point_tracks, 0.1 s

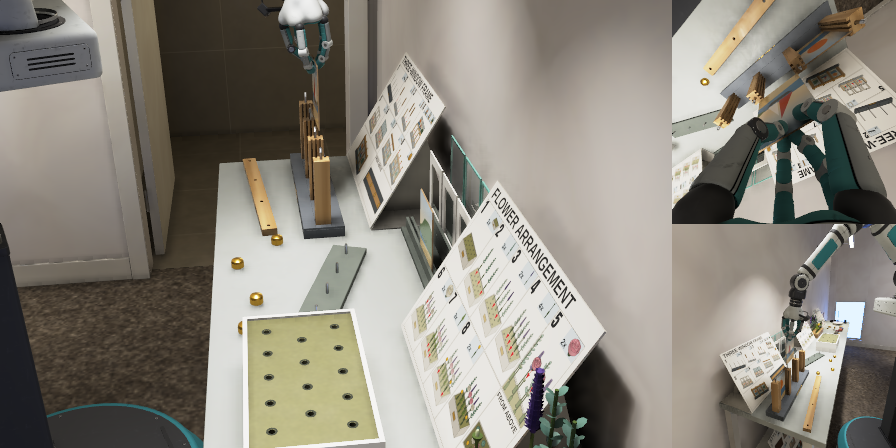R -48 -346 1720, 19 86 47, 97 -22 2, 2, tips 0 -6 145, 29 -9 147, 6 8 147, -6 9 147, -29 -9 147. Base. Camera 784, -2 -89 -45
0: (300.9, 5.4, 1.665)
1: (307.7, 62.1, 1.720)
2: (317.6, 59.9, 1.721)
3: (0.000, -0.006, 0.145)
4: (0.029, -0.009, 0.147)
5: (0.006, 0.008, 0.147)
6: (-0.006, 0.009, 0.147)
7: (-0.029, -0.009, 0.147)
base: (0.000, 0.000, 0.000)

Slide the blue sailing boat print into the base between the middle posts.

0: (301.1, 5.4, 1.664)
1: (308.4, 62.0, 1.720)
2: (317.5, 60.0, 1.720)
3: (0.000, 0.006, 0.138)
5: (0.001, 0.001, 0.142)
6: (0.001, 0.000, 0.140)
